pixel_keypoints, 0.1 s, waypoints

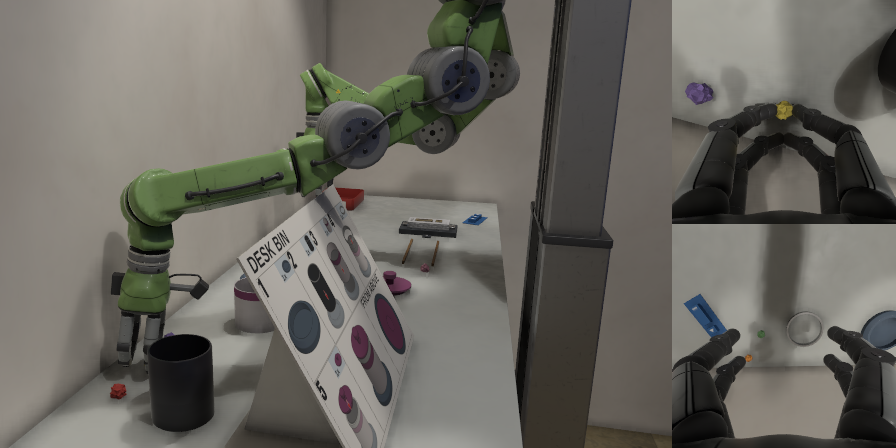R -46 -92 1522, -1 97 26, -22 25 -94, 98, tips 18 -57 147, 18 57 147, -18 57 147, -18 -57 147. L -301 207 937, -16 96 24, 13 26 -96, 14, tips 18 15 146, 18 -15 146, -18 -6 143, -18 6 143. Base. Camera 465, 2 -97 -26

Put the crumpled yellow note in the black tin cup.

R481372500486437502474451497t500500500i500501500m500501500r500500500 L306545475299663483301655469t500489496i500514494m500506497r500494497
